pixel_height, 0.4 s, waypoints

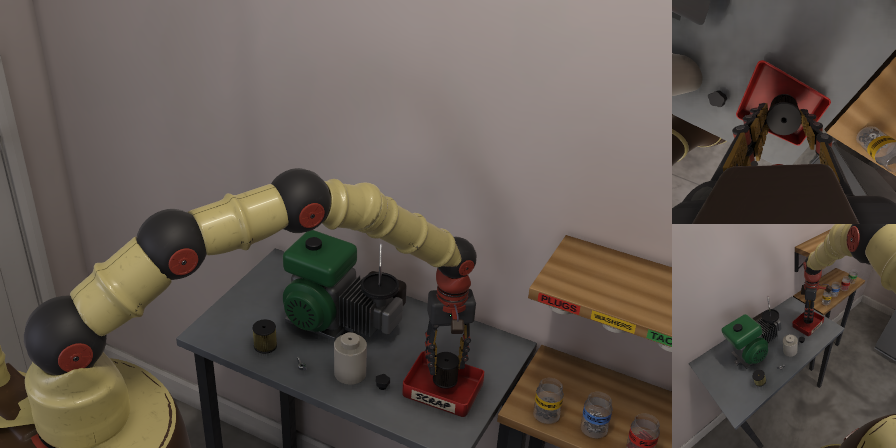R 225 1394 1487, -1 100 0, 100 1 8, 50. Camera 1483, -1 57 82, 100 1 0

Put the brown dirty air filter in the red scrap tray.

R445369062500500500490
